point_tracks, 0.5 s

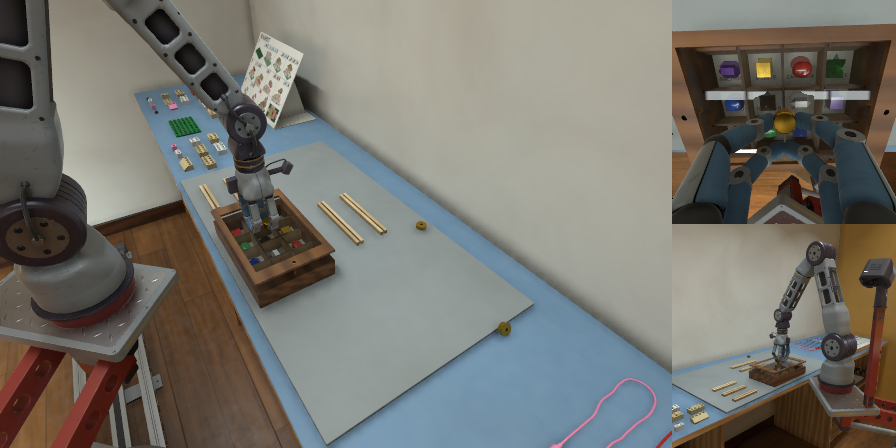R -172 -1 837, 1 77 63, 53 53 -66, 18, tips 18 -16 146, 18 18 146, -18 5 145, -18 -4 145. Base. Camera 1402, 0 -77 -63
0: (251.4, 177.6, 0.761)
1: (256.0, 218.2, 0.850)
2: (262.7, 227.2, 0.825)
3: (0.018, -0.016, 0.146)
4: (0.018, 0.018, 0.146)
5: (-0.018, 0.005, 0.145)
6: (-0.018, -0.004, 0.145)
base: (0.000, 0.000, 0.000)

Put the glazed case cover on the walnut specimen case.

0: (252.0, 181.0, 0.768)
1: (257.8, 222.7, 0.851)
2: (261.9, 228.2, 0.836)
3: (0.018, 0.011, 0.132)
4: (0.018, -0.019, 0.124)
5: (-0.018, -0.029, 0.120)
6: (-0.018, 0.030, 0.120)
